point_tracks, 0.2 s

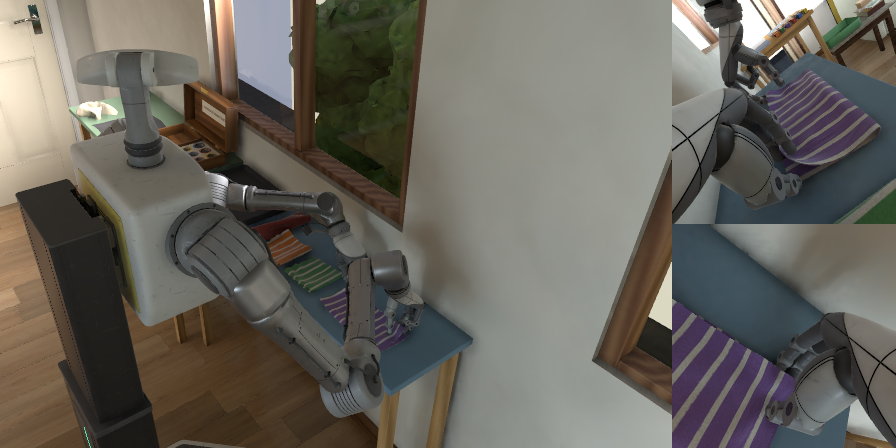R 159 274 1588, -23 90 38, 79 -6 61, 30, tips 15 28 134, 26 73 136, 7 74 135, -11 44 69. L 47 174 1732, 10 91 40, -55 -28 78, 22, tips 15 -31 134, 26 -69 135, 7 -70 135, -11 -44 70. Base. Camera 1137, 3 -83 -56
0: (407.9, 287.9, 1.542)
1: (388.4, 328.5, 1.573)
2: (402.1, 325.5, 1.603)
3: (0.015, 0.028, 0.134)
4: (0.026, 0.073, 0.136)
5: (0.007, 0.074, 0.135)
6: (-0.011, 0.044, 0.069)
10: (347.7, 246.0, 1.684)
11: (347.1, 280.9, 1.748)
12: (355.6, 286.3, 1.715)
13: (0.015, -0.031, 0.134)
14: (0.026, -0.069, 0.135)
15: (0.007, -0.070, 0.135)
16: (-0.011, -0.044, 0.070)
base: (0.000, 0.000, 0.000)

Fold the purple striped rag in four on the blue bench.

0: (405.4, 289.1, 1.536)
1: (388.5, 329.4, 1.575)
2: (402.7, 324.9, 1.604)
3: (0.015, 0.027, 0.134)
4: (0.026, 0.074, 0.136)
5: (0.006, 0.074, 0.136)
6: (-0.011, 0.043, 0.071)
10: (351.4, 248.2, 1.671)
11: (347.0, 279.7, 1.747)
12: (355.6, 286.9, 1.717)
13: (0.016, -0.031, 0.135)
14: (0.026, -0.070, 0.136)
15: (0.007, -0.070, 0.136)
16: (-0.011, -0.044, 0.071)
